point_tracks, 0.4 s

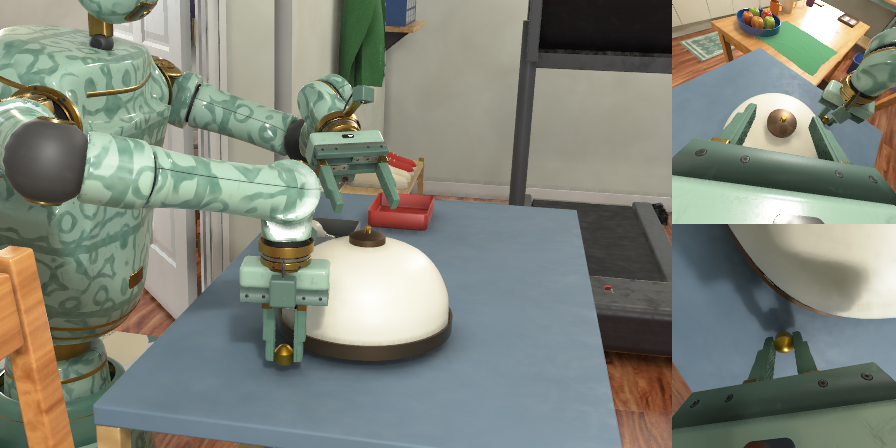R -67 164 1161, -3 96 29, 100 4 -3, 25. L 41 -34 1269, 27 75 -61, -94 7 -32, 74. Base. Camera 526, 2 -96 -29
0: (284.8, 262.0, 1.126)
1: (266.0, 348.5, 1.162)
2: (300.6, 350.1, 1.161)
10: (341.1, 140.8, 1.342)
11: (333.0, 201.5, 1.254)
12: (394.8, 197.1, 1.285)
base: (0.000, 0.000, 0.000)

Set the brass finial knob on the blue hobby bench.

0: (284.3, 264.8, 1.127)
1: (267.3, 351.2, 1.163)
2: (298.5, 352.6, 1.162)
10: (341.4, 141.4, 1.340)
11: (333.5, 202.0, 1.252)
12: (395.4, 197.5, 1.282)
